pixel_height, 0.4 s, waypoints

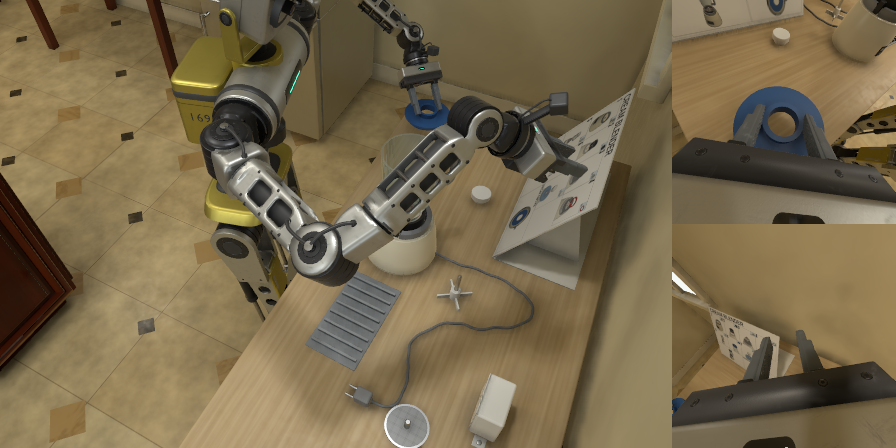R 366 604 626, 85 51 14, 16 0 -99, 34. L 241 956 1203, 23 62 -75, -96 0 -30, 53. Base. Camera 1047, -1 77 64, 100 1 0

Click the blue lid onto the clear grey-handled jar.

R571159444 L458100191500500500488 B500500500
